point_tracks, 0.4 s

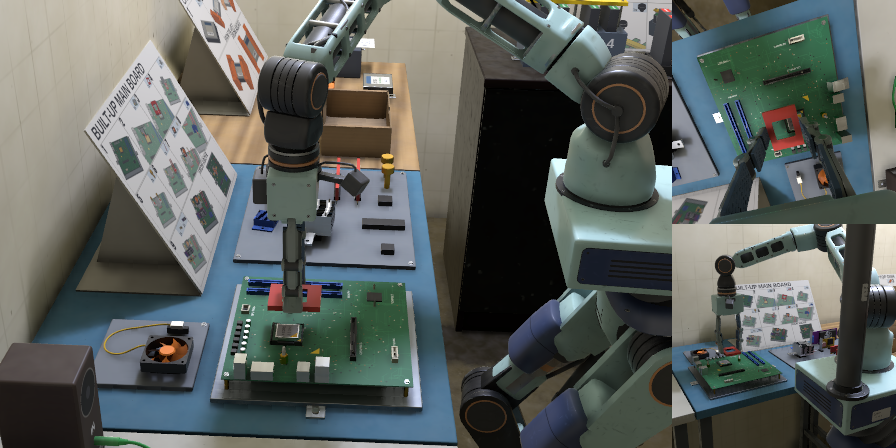R -56 81 1173, -2 87 49, -3 49 -87, 53. Base. Camera 727, 3 -88 -48
0: (293.0, 204.7, 1.115)
1: (295.2, 269.1, 1.205)
2: (291.5, 298.8, 1.142)
base: (0.000, 0.000, 0.000)

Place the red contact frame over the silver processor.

0: (286.0, 230.4, 1.111)
1: (287.6, 294.5, 1.199)
2: (283.7, 323.4, 1.139)
